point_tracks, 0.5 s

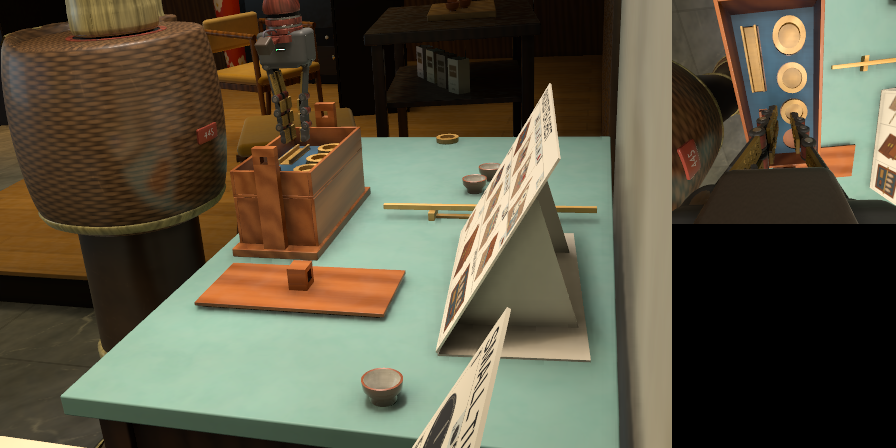R -73 -171 1432, 9 93 35, 93 4 -35, 20. Base. Camera 1313, -9 -93 -35
0: (287.5, 63.2, 1.389)
1: (285.1, 129.1, 1.439)
2: (305.0, 129.1, 1.424)
base: (0.000, 0.000, 0.000)

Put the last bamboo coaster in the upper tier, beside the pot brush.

0: (303.0, 27.5, 1.416)
1: (298.7, 93.2, 1.468)
2: (320.8, 93.3, 1.450)
